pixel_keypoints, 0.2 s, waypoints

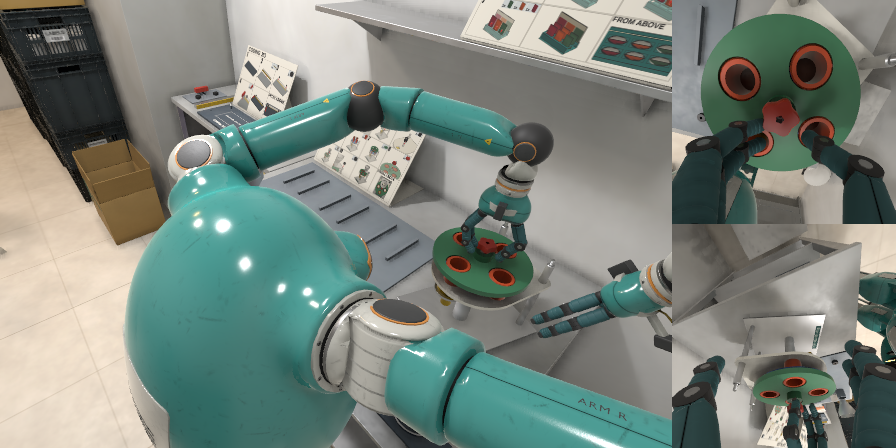R 409 152 636, -20 46 87, -93 19 -32, 126, tips 0 -75 146, 12 74 147, -12 74 147. L 309 52 764, -4 78 62, 82 39 -43, 38, tips 0 28 145, 12 -27 146, -12 -27 147. Base. Camera 748, 4 -78 -62

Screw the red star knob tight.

R801601500t500500500i500499500m500500500 L675459518668535522642524510t500500501i500500500m500500500
